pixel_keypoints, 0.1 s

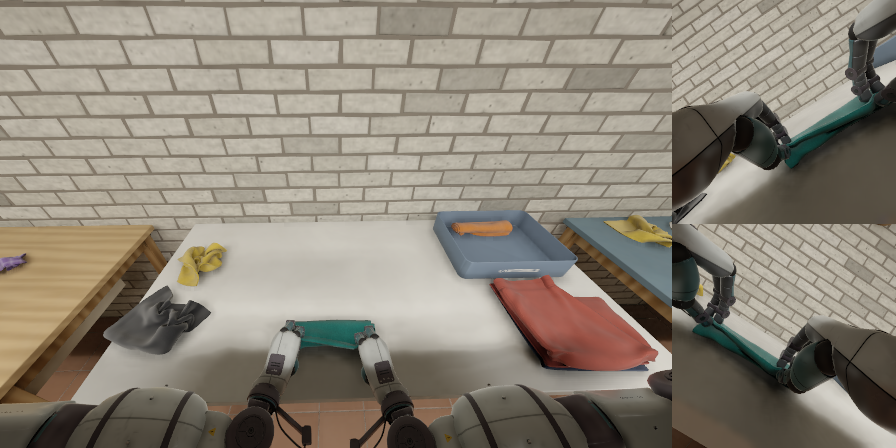R 73 335 653, -12 21 97, -13 -97 19, 0, tips 22 53 151, 30 73 155, 6 69 153. L -108 322 664, 8 20 98, -8 98 -20, 0, tips 22 -52 151, 30 -72 154, 6 -68 153. Base. Head 0 38. Camera 1502, 0 -79 -62

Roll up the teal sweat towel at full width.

R538708499526689500525677500t503526488i499479491m501492496 L448699496460681498461669497t503475489i499521491m500507497
